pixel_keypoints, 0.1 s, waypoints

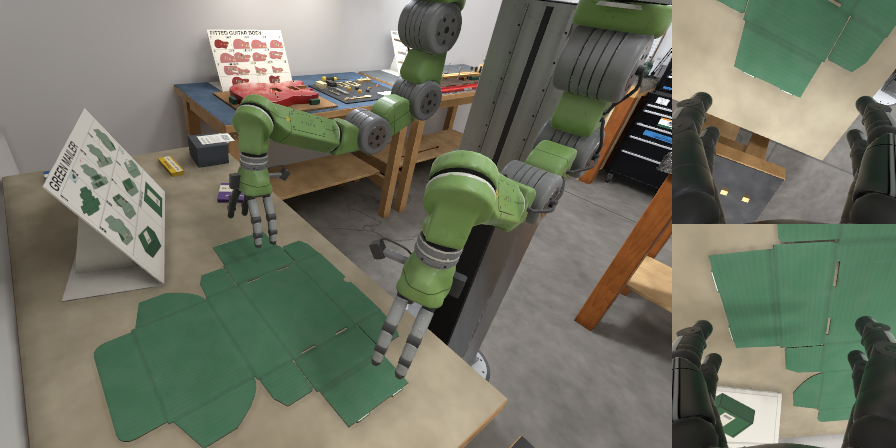R -201 4 887, -14 87 46, 59 45 -67, 126, tips 18 -74 147, 18 74 147, -18 74 147, -18 -74 147. L 111 166 589, -16 83 54, 47 -42 78, 126, tips 18 74 147, 18 -74 147, -18 -74 147, -18 74 147. Base. Camera 611, 9 -83 -56

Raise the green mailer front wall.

R394461429382510439408560433t500500500m500500500r500500500 L559579520570640493504690543 B500501500
